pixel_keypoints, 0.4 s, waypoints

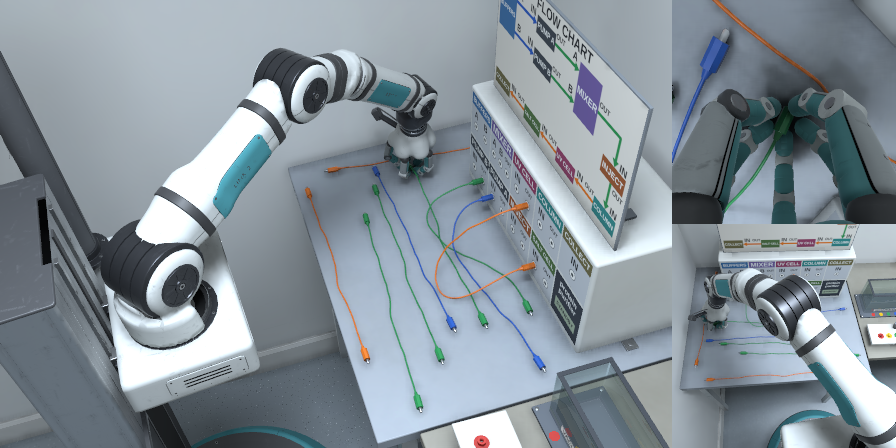R 172 -137 1709, 4 48 87, 100 3 -6, 21, tips 0 -18 147, 19 -6 147, 11 15 147, -10 15 146, -17 -6 146. Camera 1170, -10 -69 -72

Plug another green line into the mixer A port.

R579383492567412498577412499t500507496i490503495m494491495r505492495l509504495
